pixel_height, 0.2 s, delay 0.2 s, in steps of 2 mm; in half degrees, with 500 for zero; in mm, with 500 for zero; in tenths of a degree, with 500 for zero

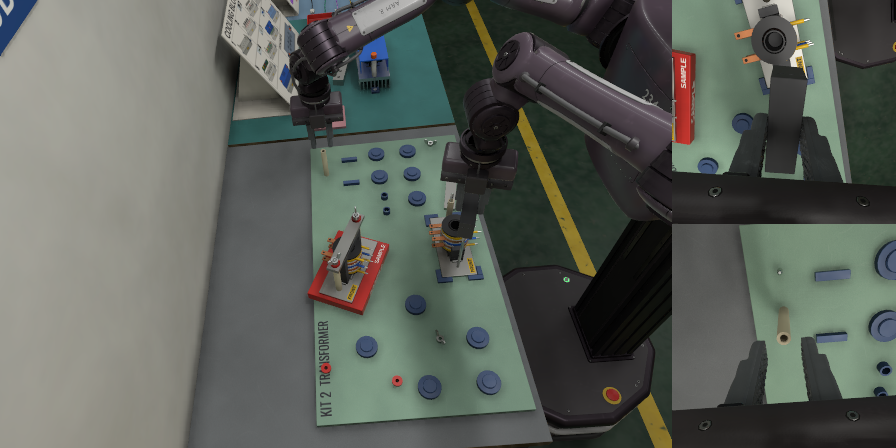R -99 754 827, 0 100 0, 100 0 5, 27. L 179 658 536, 0 100 0, 96 0 -27, 26. Base. Camera 1659, -7 79 61, 100 9 0

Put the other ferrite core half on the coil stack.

R321141452 L461195482501471501490
